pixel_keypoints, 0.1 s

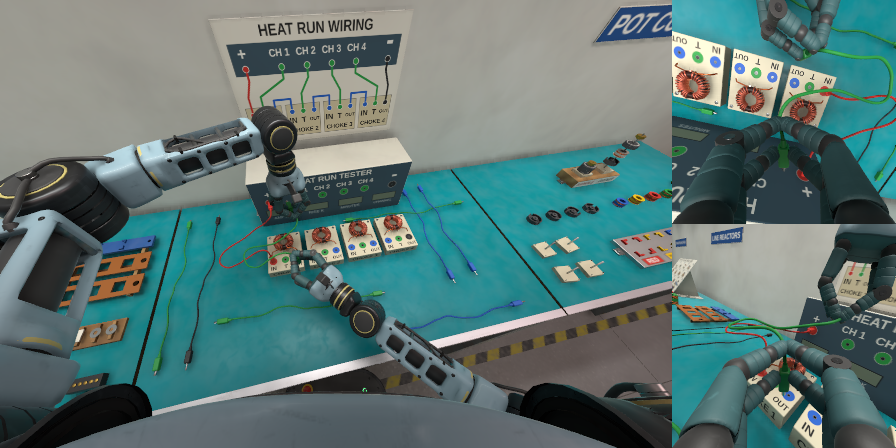R -100 90 572, -77 -51 39, 62 -74 25, 0, tips 19 -2 130, 19 7 131, -19 11 130, -19 -10 130. L -116 -36 587, -1 62 78, -90 34 -28, 0, tips 19 2 130, 19 -7 131, -19 -11 130, -19 10 131. Base. Head 0 53. Camera 630, 0 -60 -80

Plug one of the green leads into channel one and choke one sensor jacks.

R478595546449547549455539550t500535469i500452445m500453453r500546452 L456424591458474581468471579t500465469i500547447m500548450r500452449 B500500500 E500500
